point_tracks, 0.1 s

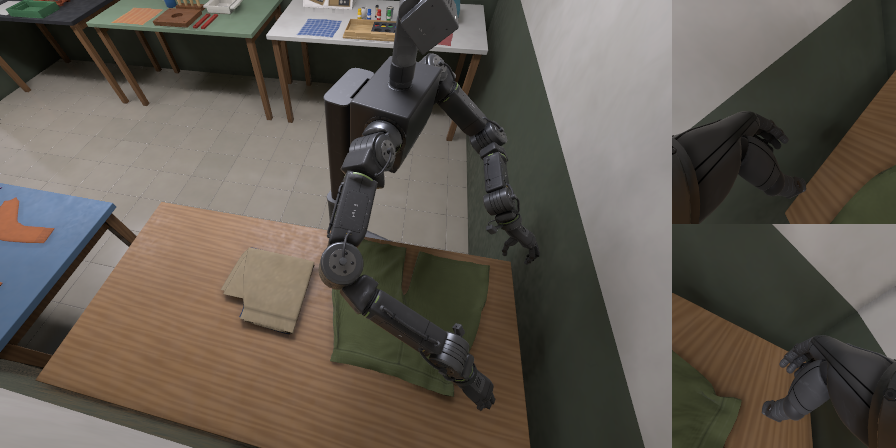R 333 405 756, 4 57 82, 84 42 -33, 49, tips 13 9 104, 18 70 105, 3 70 105, -11 70 103, -23 72 92. L 569 104 955, 9 75 66, -83 -31 47, 50, tips 12 -8 105, 18 -70 106, 3 -71 105, -11 -70 102, -23 -72 92. Base. Camera 1045, -4 -57 -82
0: (486.4, 377.8, 0.658)
1: (455.0, 376.8, 0.768)
2: (482.2, 393.3, 0.745)
3: (0.013, 0.009, 0.104)
4: (0.018, 0.070, 0.105)
5: (0.003, 0.070, 0.105)
6: (-0.011, 0.070, 0.103)
7: (-0.023, 0.072, 0.092)
10: (528.0, 227.9, 0.876)
11: (503.4, 251.9, 0.971)
12: (527.8, 259.9, 0.939)
13: (0.012, -0.008, 0.105)
14: (0.018, -0.070, 0.106)
15: (0.003, -0.071, 0.105)
16: (-0.011, -0.070, 0.102)
17: (-0.023, -0.072, 0.092)
base: (0.000, 0.000, 0.000)

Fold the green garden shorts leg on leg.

0: (484.0, 378.0, 0.671)
1: (455.2, 378.4, 0.779)
2: (478.4, 391.4, 0.761)
3: (0.013, 0.013, 0.104)
4: (0.018, 0.065, 0.105)
5: (0.003, 0.066, 0.105)
6: (-0.011, 0.066, 0.103)
7: (-0.023, 0.064, 0.091)
10: (524.0, 228.6, 0.893)
11: (500.8, 252.2, 0.987)
12: (521.6, 259.0, 0.961)
13: (0.012, -0.012, 0.105)
14: (0.018, -0.066, 0.105)
15: (0.003, -0.066, 0.106)
16: (-0.011, -0.066, 0.102)
17: (-0.023, -0.068, 0.092)
